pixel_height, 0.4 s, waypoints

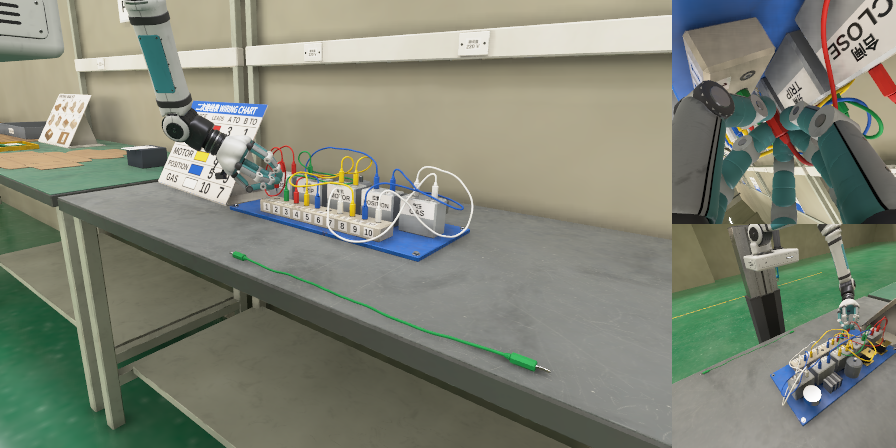R -147 204 1073, 86 51 10, 50 -86 6, 13, tips 0 -24 144, 9 -4 147, 6 7 146, -6 8 146, -12 -5 147. Camera 302, 0 29 96, 100 -2 0

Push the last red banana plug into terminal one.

R275177095500500500506t500520488i468512471m479473471r521472472l534512472
